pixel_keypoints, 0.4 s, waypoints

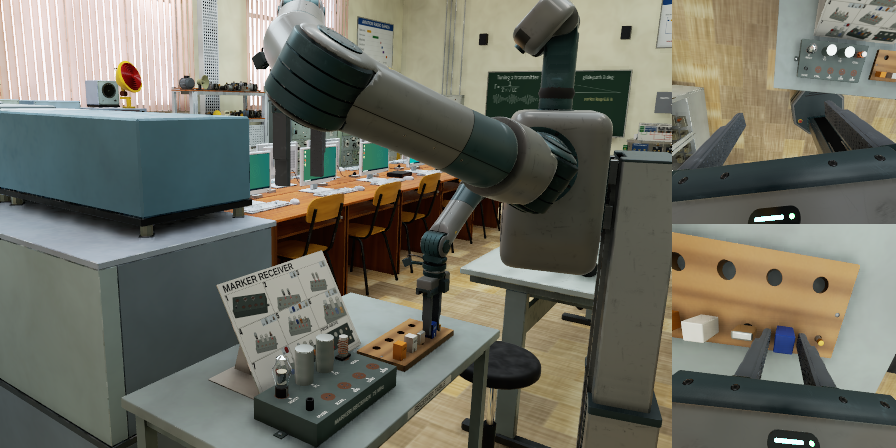R 284 311 1703, -2 98 21, 58 -16 80, 42. L -61 -88 1000, -2 98 21, 37 -19 91, 128. Base. Camera 709, 2 -98 -21

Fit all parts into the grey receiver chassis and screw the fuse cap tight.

R595596500590656506596650494 L465320500481418500445432500 B500500500
